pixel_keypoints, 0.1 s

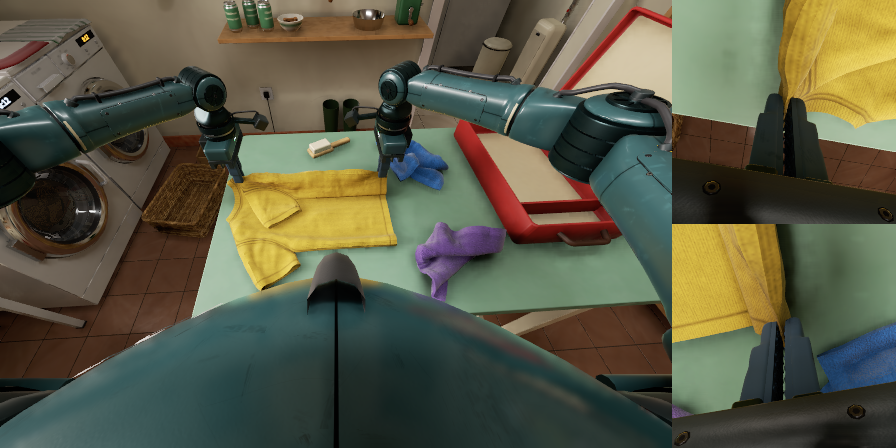R 115 -132 624, -1 58 81, -6 -81 58, 4. L -237 -116 614, -1 58 81, 5 81 -58, 4. Base. Head 0 54. Camera 496, 0 -58 -81

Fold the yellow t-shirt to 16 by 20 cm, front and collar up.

R551358540544422538542416530 L389366540405431538405424531 B500500500 E501500
